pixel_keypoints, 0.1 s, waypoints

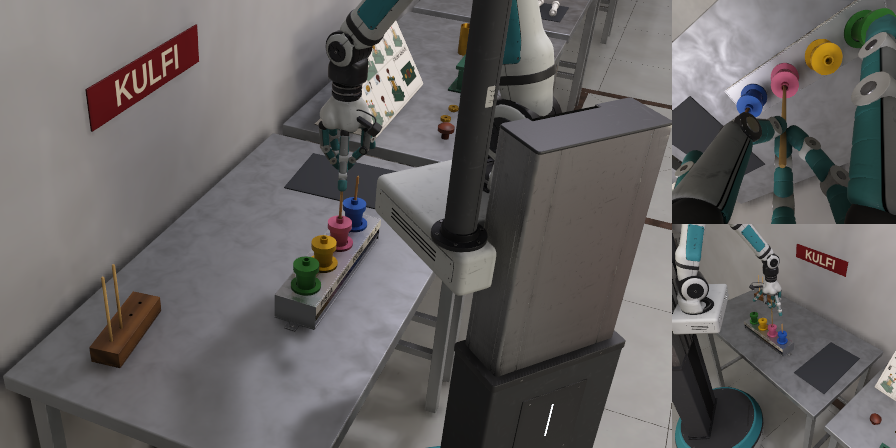R 15 -128 1758, -4 84 55, -94 -21 26, 2, tips 0 -9 146, 101 -33 139, 5 7 147, -6 7 146, -94 -31 142. Base. Camera 1123, 4 -83 -55

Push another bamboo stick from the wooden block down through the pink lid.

R508338505509417505502415504t500505497i502500499m497496497r503497497l499500500 B500500500
